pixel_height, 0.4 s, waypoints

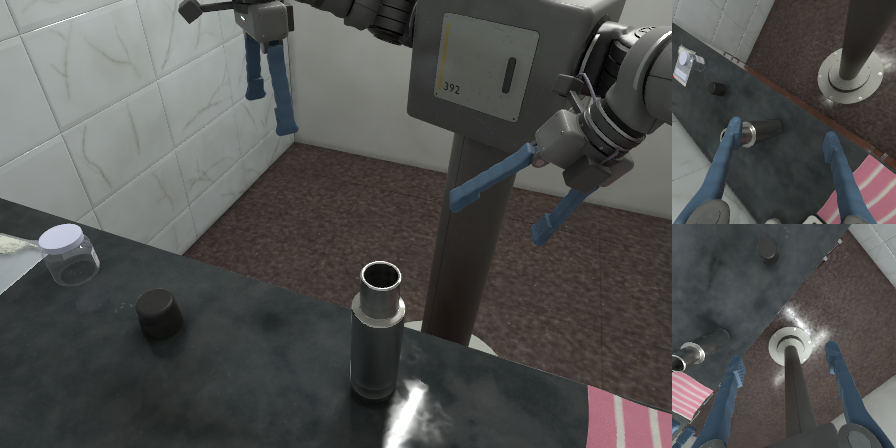R -106 324 688, 1 100 1, -45 0 89, 124. L 219 393 498, -43 87 23, 90 44 1, 124. Camera 694, 0 63 78, 100 1 0

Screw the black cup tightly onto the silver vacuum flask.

R213170289500528501500 L495292218551456520500
